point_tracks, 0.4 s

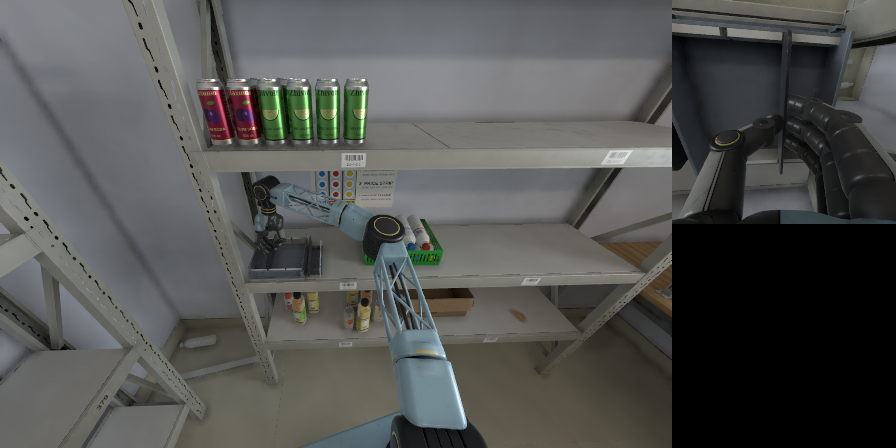R -285 98 1012, -9 83 55, -99 -6 -8, 0, tips 0 -12 175, 30 11 178, 0 11 177, -30 11 177. Base. Head -15 34. Camera 1652, 0 -83 -56
0: (268.6, 222.5, 0.946)
1: (272.7, 245.3, 1.013)
2: (268.1, 245.0, 1.011)
3: (0.000, -0.012, 0.175)
4: (0.030, 0.011, 0.178)
5: (0.000, 0.011, 0.177)
6: (-0.030, 0.011, 0.177)
base: (0.000, 0.000, 0.000)
head: (-0.270, 0.594)

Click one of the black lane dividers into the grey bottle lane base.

0: (269.5, 225.9, 0.955)
1: (273.5, 248.3, 1.022)
2: (268.8, 248.0, 1.021)
3: (0.000, 0.001, 0.170)
4: (0.030, 0.003, 0.174)
5: (0.000, 0.004, 0.175)
6: (-0.030, 0.005, 0.175)
